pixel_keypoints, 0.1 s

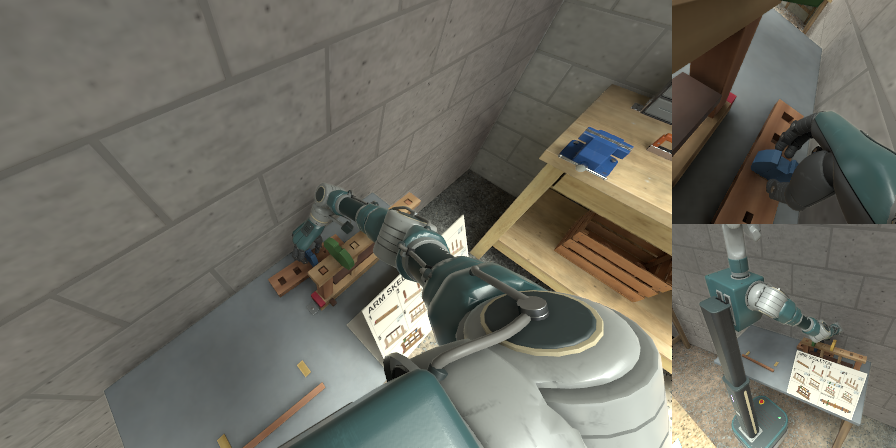R -84 100 890, 3 59 81, -79 51 -35, 34, tips 15 22 125, 24 71 125, 6 71 125, -10 40 66, -21 39 59. Base. Head -27 56. Camera 866, 0 -56 -83

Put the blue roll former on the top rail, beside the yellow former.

R470513500479538498468550502t500504500i500498500m500497500r500500500l500500499 B500500500
